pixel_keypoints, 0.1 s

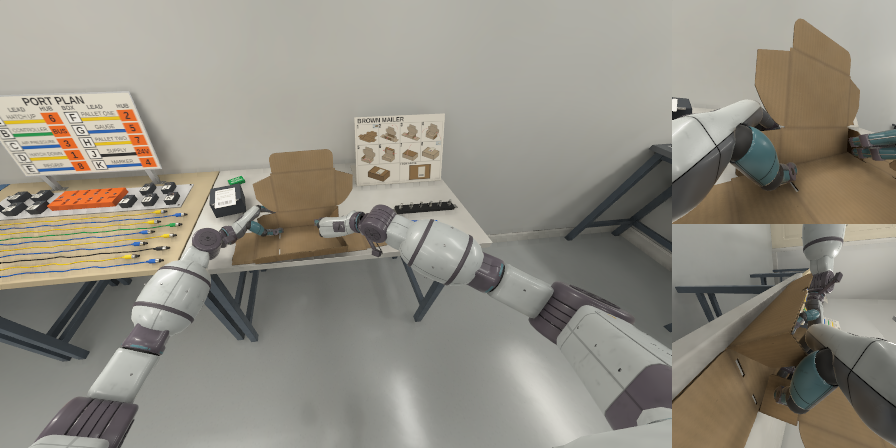R -24 -2 832, -15 -17 97, -98 13 -13, 11, tips 21 37 152, 29 69 154, 6 68 154. L -218 2 857, 77 23 59, -1 93 -36, 32, tips 26 -35 152, 29 -87 155, 6 -87 154. Base. Head -7 45. Camera 1482, 0 -71 -71

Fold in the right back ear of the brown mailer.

R491502510492493510481495507t500494500i501509500m500510500 L412490506442518500444488512t483531500i500500500m500500500 B500500500
